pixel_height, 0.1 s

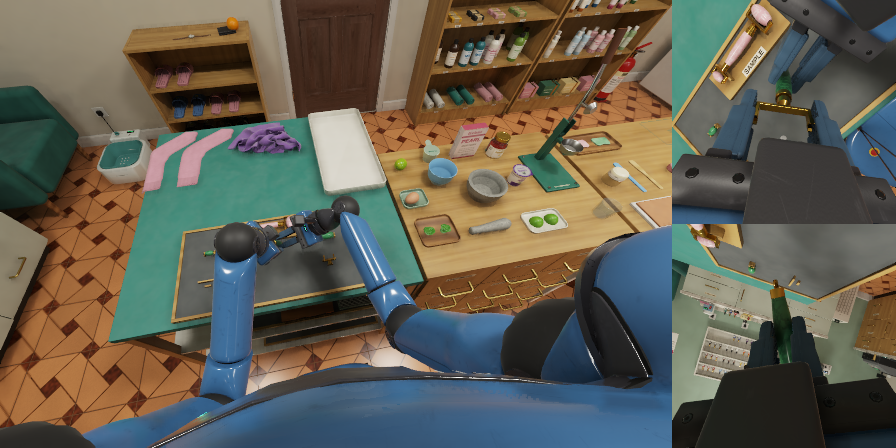R -163 691 396, -84 53 -12, 40 44 -81, 17. L -174 631 358, 3 87 49, 65 35 -67, 52. Base. Camera 839, 0 83 55, 100 0 0

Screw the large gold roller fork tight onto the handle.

R279241149500500500483 L270242208502548527488 B500500500
